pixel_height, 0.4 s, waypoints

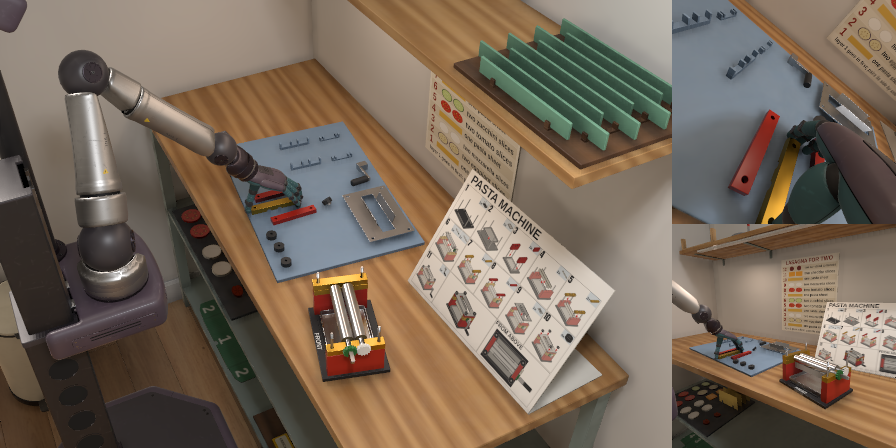R -175 1269 1560, 0 100 0, 94 0 34, 96, tips 14 -15 121, 21 112 120, 4 112 123, -12 106 121, -28 104 103. Base. Camera 1290, -1 65 76, 100 1 0

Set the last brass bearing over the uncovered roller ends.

R270192056500500500500t502514503i500491503m500492501r500499500l500500500 B499500500
